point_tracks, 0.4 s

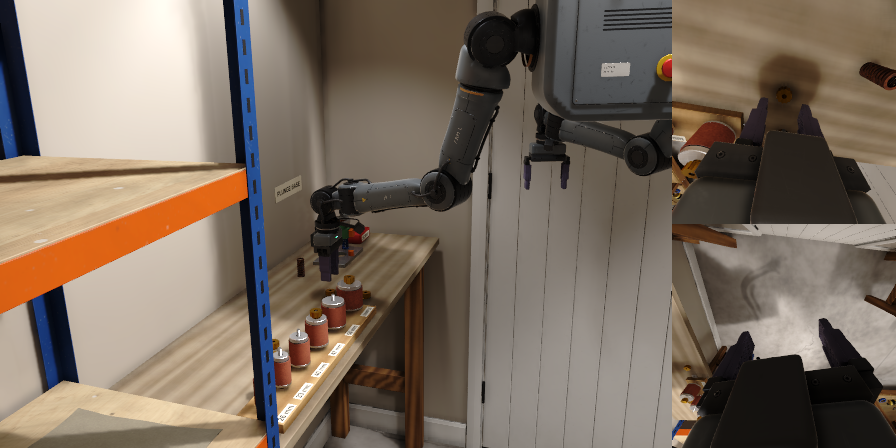R 618 -116 1824, 4 96 28, 99 -1 -11, 94. L -17 136 1707, 4 96 27, 35 -27 90, 45. Base. Camera 668, -4 -96 -27
0: (546.6, 143.1, 1.791)
1: (524.5, 183.9, 1.830)
2: (564.3, 183.3, 1.818)
10: (326.8, 230.7, 1.675)
11: (332.9, 268.5, 1.736)
12: (324.5, 276.4, 1.678)
base: (0.000, 0.000, 0.000)

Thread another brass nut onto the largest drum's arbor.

0: (546.6, 143.0, 1.791)
1: (524.4, 183.8, 1.830)
2: (564.2, 183.2, 1.818)
10: (327.0, 234.0, 1.676)
11: (333.1, 271.5, 1.738)
12: (324.5, 279.6, 1.681)
